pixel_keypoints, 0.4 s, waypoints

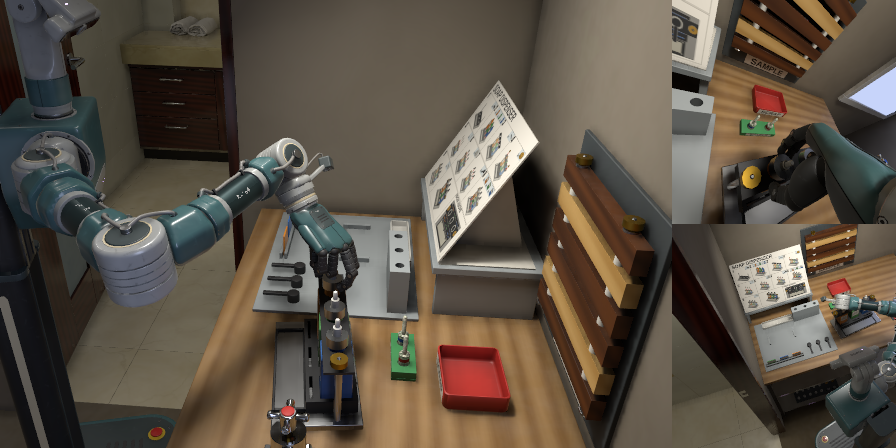R -8 94 1089, -3 88 47, 78 31 -54, 40, tips 15 19 124, 24 74 125, 6 75 125, -10 40 66, -21 39 60. Base. Camera 750, 2 -88 -47

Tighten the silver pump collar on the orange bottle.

R496488498480567499509585498t500500500i500500500m500500500r500500499l500500500 B500500500
